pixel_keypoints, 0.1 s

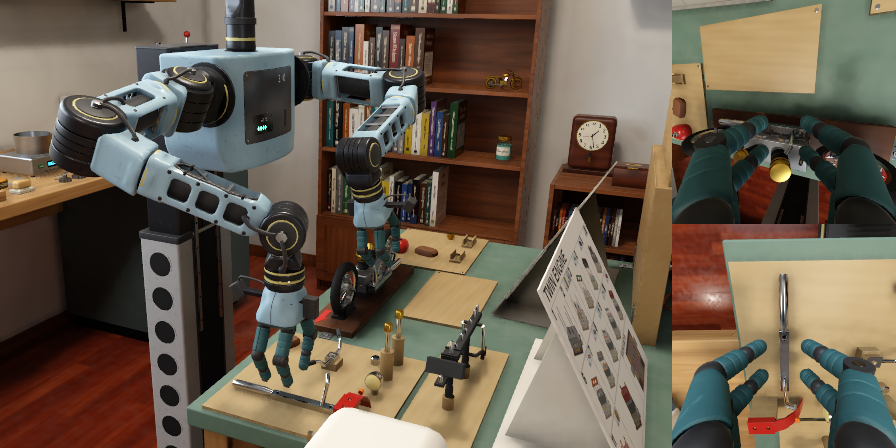R -77 217 1013, -2 96 30, 41 -26 87, 35, tips 19 -25 131, 19 26 131, -19 26 131, -19 -26 131. L 95 58 1341, 24 84 49, -37 54 -75, 32, tips 19 24 131, 19 -24 131, -19 -25 131, -19 25 131. Base. Camera 1370, 2 -96 -29

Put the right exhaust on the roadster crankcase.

R448602500441722502456700498t500501500i500500500m500500500r500500500 L544443533550532528559510531t500500500i500500500m500500499r500500500 B500500500
